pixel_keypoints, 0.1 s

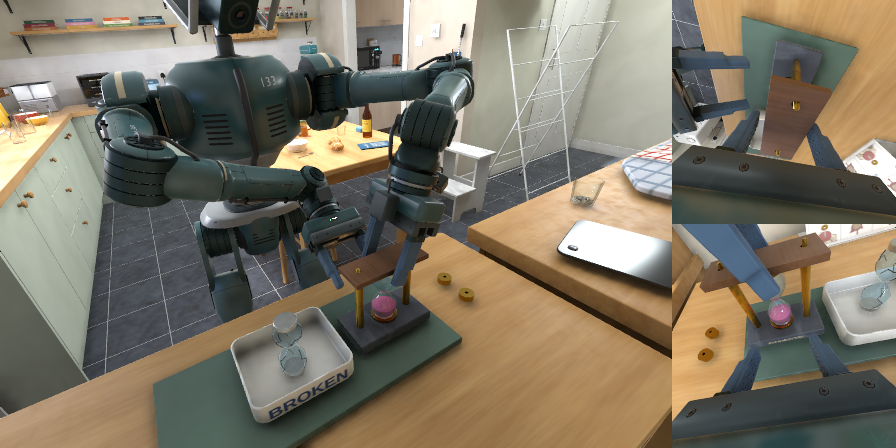R 38 89 594, 45 82 -36, -86 30 -41, 69. L 73 62 501, -23 92 32, 50 40 -77, 66. Base. Camera 437, -7 -87 -49

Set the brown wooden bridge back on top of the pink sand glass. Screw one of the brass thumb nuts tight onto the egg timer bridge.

L570441490 B500500500
